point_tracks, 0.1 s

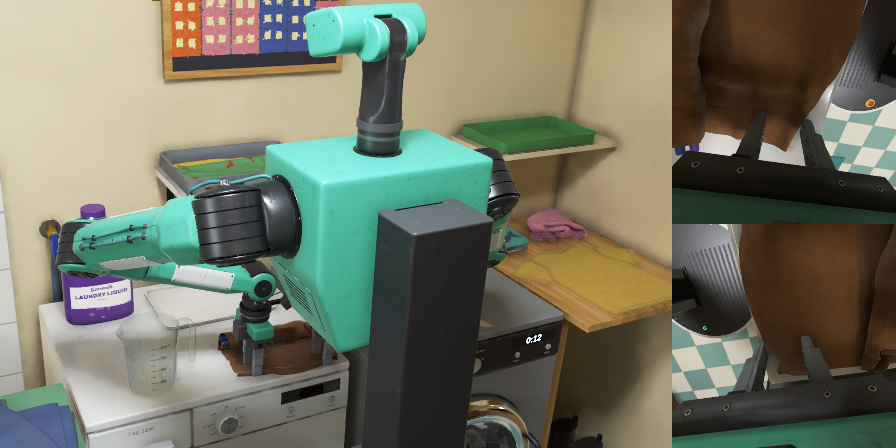R -32 299 1850, -7 93 36, -48 -35 81, 40. L -186 314 1791, -8 92 37, 47 37 -81, 40. Base. Camera 991, 5 -93 -38
0: (324.2, 306.2, 1.807)
1: (327.1, 359.1, 1.826)
2: (314.9, 346.6, 1.875)
10: (253.9, 316.3, 1.747)
11: (256.6, 370.7, 1.767)
12: (246.3, 357.0, 1.815)
base: (0.000, 0.000, 0.000)

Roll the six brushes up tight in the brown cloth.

0: (324.4, 307.6, 1.809)
1: (327.3, 360.4, 1.828)
2: (315.2, 347.8, 1.877)
10: (253.9, 317.5, 1.747)
11: (256.8, 371.8, 1.768)
12: (246.4, 358.2, 1.816)
